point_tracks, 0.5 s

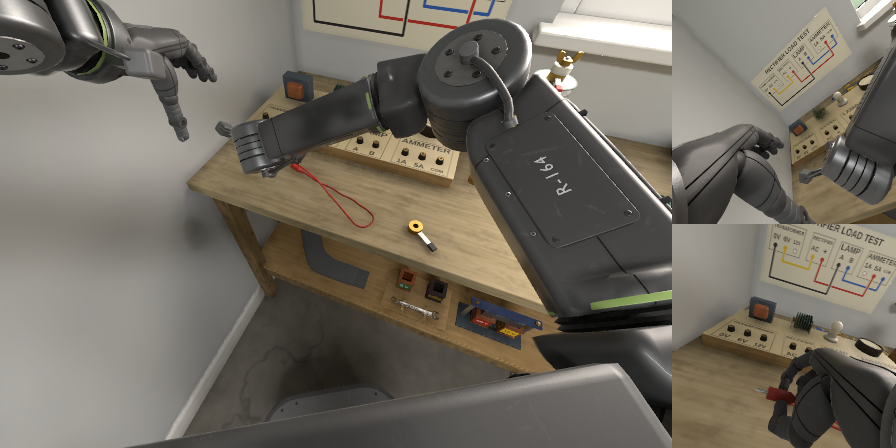R -126 -144 621, -31 28 91, 57 -71 41, 2, tips 14 27 90, 19 47 91, 6 38 53, -9 36 47, -18 35 43. L -182 -157 359, 4 37 93, -15 92 -36, 81, tips 13 10 103, 18 -89 104, 3 -90 105, -11 -90 102, -24 -88 86. Base. Camera 483, 0 -59 -81
0: (286.9, 127.0, 0.512)
1: (275.4, 161.9, 0.617)
2: (282.0, 155.7, 0.626)
3: (0.014, 0.027, 0.090)
4: (0.019, 0.047, 0.091)
5: (0.006, 0.038, 0.053)
6: (-0.009, 0.036, 0.047)
7: (-0.018, 0.035, 0.043)
10: (125.9, -3.3, 0.247)
11: (180.7, 132.5, 0.341)
12: (206.9, 73.1, 0.377)
13: (0.013, 0.010, 0.103)
14: (0.018, -0.089, 0.104)
15: (0.003, -0.090, 0.105)
16: (-0.011, -0.090, 0.102)
17: (-0.024, -0.088, 0.086)
base: (0.000, 0.000, 0.000)

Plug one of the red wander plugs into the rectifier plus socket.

0: (273.3, 88.9, 0.480)
1: (286.0, 135.2, 0.592)
2: (288.3, 127.3, 0.597)
3: (0.016, 0.039, 0.084)
4: (0.018, 0.036, 0.084)
5: (0.006, 0.037, 0.053)
7: (-0.018, 0.035, 0.042)
10: (125.7, -3.3, 0.247)
11: (180.5, 132.6, 0.341)
12: (206.7, 73.2, 0.377)
